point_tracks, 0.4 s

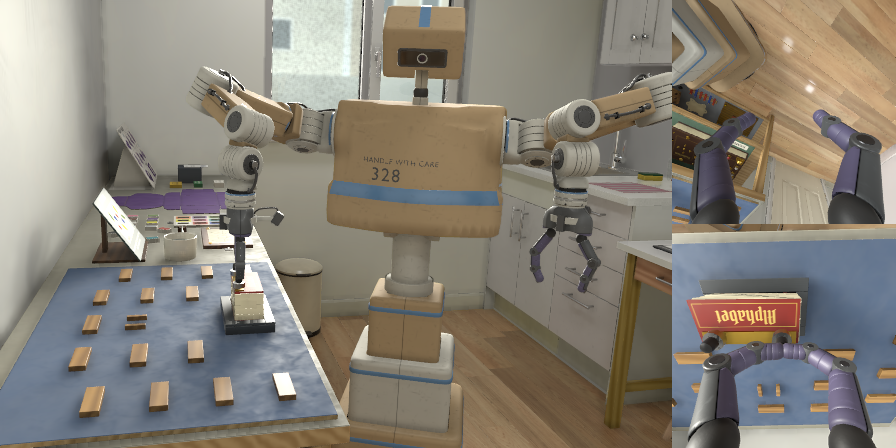R -195 110 1294, -4 98 22, 17 22 -96, 0, tips 0 -7 126, 0 4 127. L 436 109 1239, -4 97 22, 74 17 -65, 68, tips 0 43 146, 0 -42 147. Base. Camera 518, 3 -97 -22
0: (239.1, 219.3, 1.268)
1: (238.5, 275.7, 1.304)
2: (238.8, 278.7, 1.284)
3: (0.000, -0.007, 0.126)
4: (0.000, 0.004, 0.127)
10: (566.9, 218.6, 1.212)
11: (582.2, 284.4, 1.210)
12: (538.2, 273.9, 1.267)
13: (0.000, 0.043, 0.146)
14: (0.000, -0.042, 0.147)
base: (0.000, 0.000, 0.000)

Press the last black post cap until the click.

0: (238.2, 217.1, 1.266)
1: (237.9, 273.6, 1.302)
2: (238.1, 276.6, 1.283)
3: (0.000, -0.011, 0.128)
4: (0.000, 0.007, 0.128)
10: (566.3, 218.7, 1.211)
11: (581.8, 284.5, 1.209)
12: (537.7, 274.0, 1.266)
13: (0.000, 0.042, 0.146)
14: (0.000, -0.043, 0.147)
